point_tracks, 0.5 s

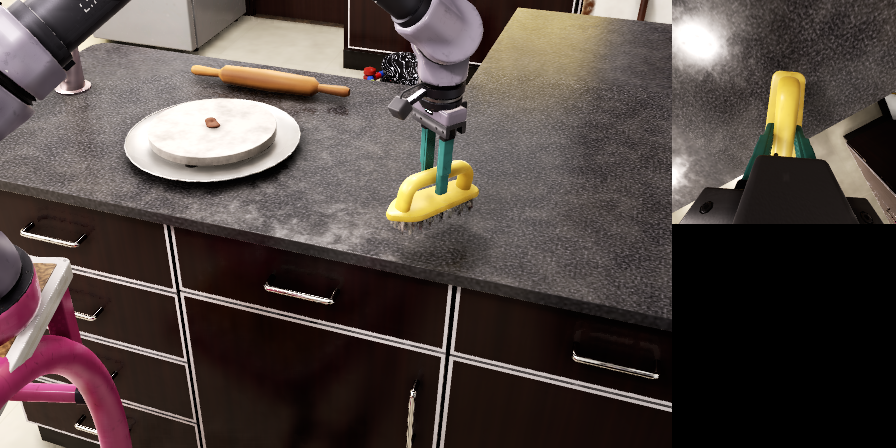R 155 -67 1231, 0 82 57, 54 48 -70, 27. Camera 740, 0 -83 -56
0: (438.4, 111.5, 1.163)
1: (423.9, 174.0, 1.247)
2: (442.3, 186.9, 1.214)

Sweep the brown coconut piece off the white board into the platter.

0: (387.5, 63.0, 1.186)
1: (378.5, 128.7, 1.267)
2: (391.7, 137.7, 1.242)
